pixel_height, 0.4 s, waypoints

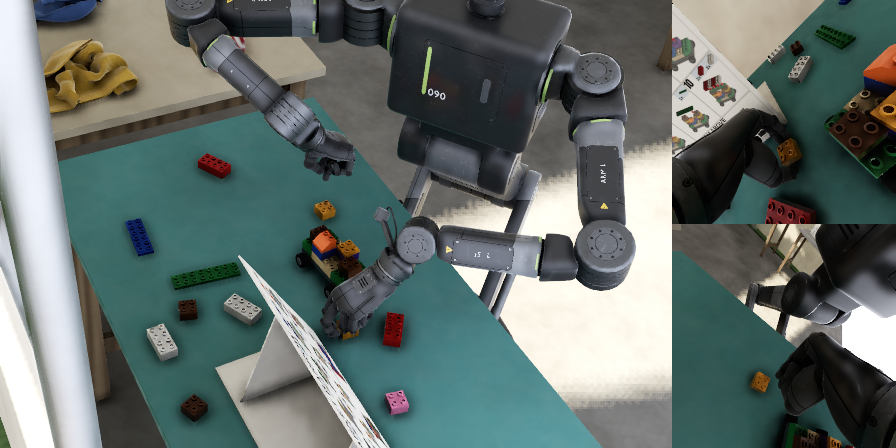R 83 1238 1431, 0 100 0, 84 0 54, 0, tips 21 44 80, 17 47 124, 6 43 74, -10 40 66, -22 38 60. L 130 1320 1123, 0 100 0, 92 0 40, 40, tips 15 -19 124, 24 -74 125, 6 -74 125, -10 -40 66, -22 -39 60. Base. Camera 1341, 6 69 72, 100 -8 0

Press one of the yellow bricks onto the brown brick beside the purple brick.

R326175103t500500501i500502501m500500500r500500500l500500500 L347323021500500500487t500495500i500508500m500508500r500500500l501500499
